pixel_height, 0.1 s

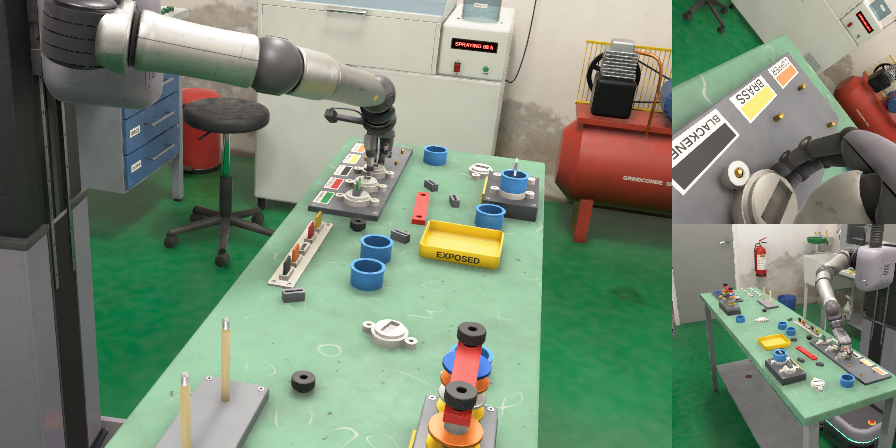R 111 550 1546, 0 100 -2, 27 1 96, 43, tips 12 10 105, 20 66 105, 5 66 105, -9 37 46. Base. Camera 576, 3 40 92, 100 -6 0

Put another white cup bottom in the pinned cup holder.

R373168025500500500504t500497500i500503500m500502500r500500500 B500500500
